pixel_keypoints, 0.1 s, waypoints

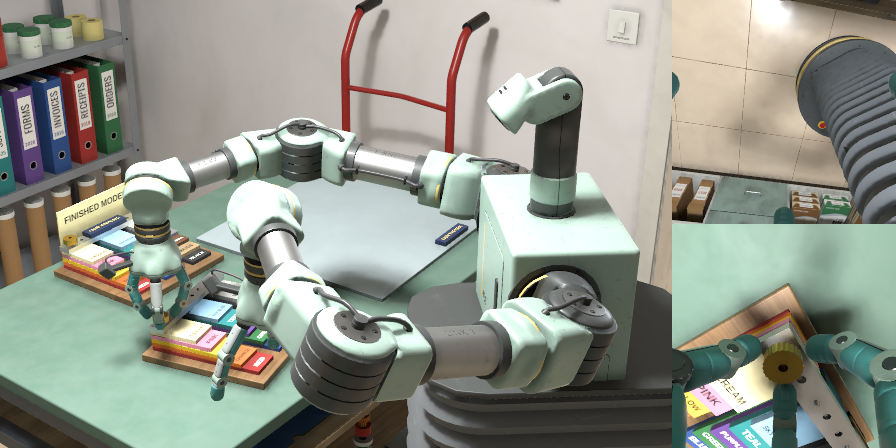R -305 157 1817, 1 90 43, -12 -43 90, 36, tips 0 -26 146, 22 13 146, -22 14 146. L -87 202 1424, 1 90 43, -3 -43 90, 142, tips 0 82 147, 71 -41 147, -71 -41 147. Base. Camera 1840, -1 -90 -43

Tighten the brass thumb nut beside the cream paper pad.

R319540500333640505316625495t500506500i498498500m503497500 L432604500437672500434771500 B500501500
